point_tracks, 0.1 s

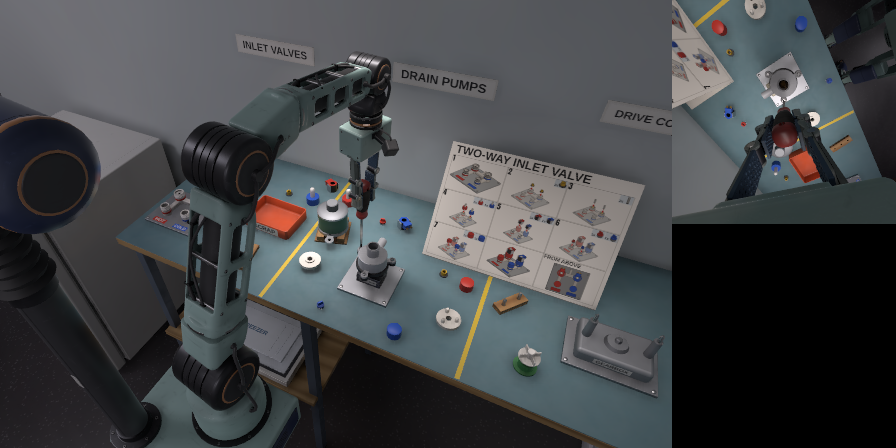R 61 -63 992, 2 74 67, -68 50 -54, 31. Base. Camera 868, -2 -74 -68
0: (364.0, 148.3, 0.912)
1: (369.7, 189.3, 1.006)
2: (355.0, 199.9, 0.978)
base: (0.000, 0.000, 0.000)

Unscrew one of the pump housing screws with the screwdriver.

0: (363.9, 149.1, 0.915)
1: (363.9, 192.4, 1.002)
2: (362.1, 197.9, 0.988)
